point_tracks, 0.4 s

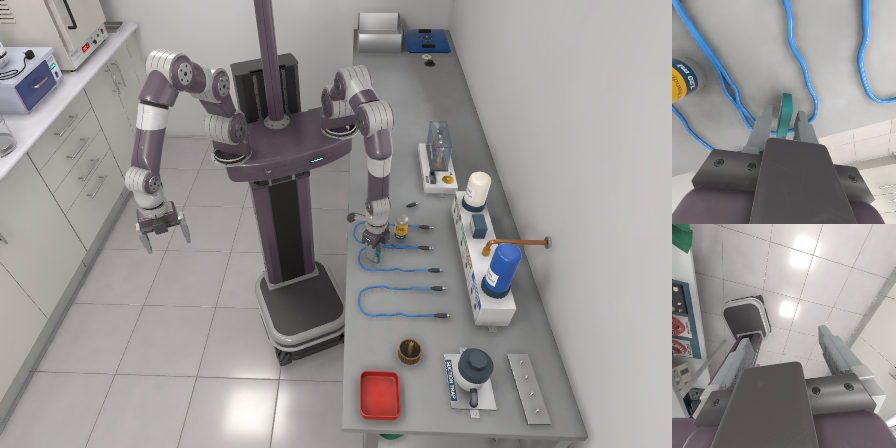R -468 51 1250, 1 70 71, -93 27 -26, 94. L 131 95 1532, 1 70 72, -57 59 -57, 34. Base. Camera 1197, -1 -71 -71
0: (154.7, 210.0, 1.165)
1: (188.0, 235.3, 1.265)
2: (146.3, 247.0, 1.235)
10: (375.2, 226.6, 1.446)
11: (369.1, 255.8, 1.516)
12: (377.3, 246.0, 1.547)
base: (0.000, 0.000, 0.000)

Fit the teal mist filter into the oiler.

0: (154.7, 209.8, 1.165)
1: (188.0, 235.2, 1.265)
2: (146.3, 246.8, 1.236)
10: (374.8, 226.7, 1.447)
11: (371.5, 253.0, 1.527)
12: (374.5, 249.3, 1.538)
